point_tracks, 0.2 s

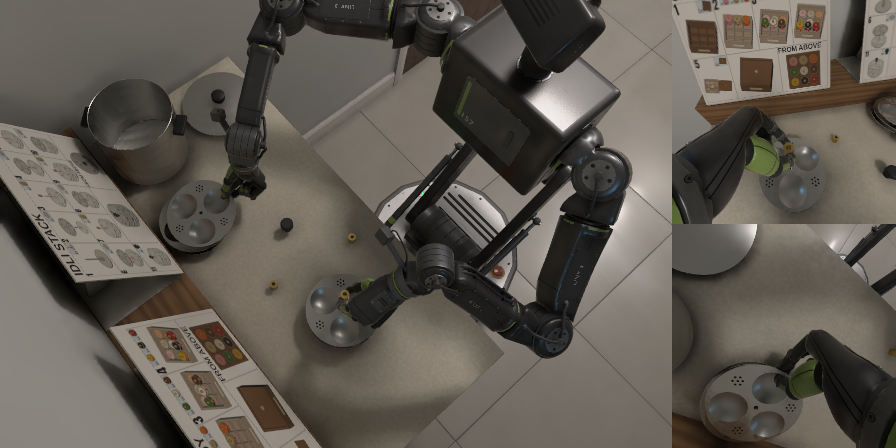R -249 -70 1415, -59 63 51, 57 -13 81, 0, tips 15 36 123, 21 48 125, 7 48 123, -10 40 64, -21 40 57. L 20 145 1210, -40 2 91, 62 -72 29, 5, tips 16 -31 124, 16 -58 125, 7 -45 63, -10 -42 56, -22 -42 51. Base. Camera 1349, 2 -37 -93
0: (254.5, 157.7, 1.353)
1: (224.7, 193.3, 1.406)
2: (230.8, 192.5, 1.423)
3: (0.015, 0.036, 0.123)
4: (0.021, 0.048, 0.125)
5: (0.007, 0.048, 0.123)
6: (-0.010, 0.040, 0.064)
7: (-0.021, 0.040, 0.057)
10: (373.0, 301.5, 1.101)
11: (349.1, 290.9, 1.214)
12: (341.2, 300.7, 1.207)
13: (0.016, -0.031, 0.124)
14: (0.016, -0.058, 0.125)
15: (0.007, -0.045, 0.063)
16: (-0.010, -0.042, 0.056)
17: (-0.022, -0.042, 0.051)
base: (0.000, 0.000, 0.000)

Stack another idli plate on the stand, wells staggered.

0: (254.2, 151.0, 1.327)
1: (223.0, 187.7, 1.377)
2: (229.3, 187.1, 1.394)
3: (0.019, 0.063, 0.111)
4: (0.018, 0.032, 0.117)
5: (0.005, 0.037, 0.118)
6: (-0.010, 0.040, 0.061)
7: (-0.021, 0.040, 0.055)
10: (373.0, 300.7, 1.101)
11: (348.3, 291.5, 1.214)
12: (342.1, 299.1, 1.208)
13: (0.017, -0.043, 0.121)
14: (0.018, -0.048, 0.122)
16: (-0.011, -0.042, 0.056)
17: (-0.021, -0.041, 0.051)
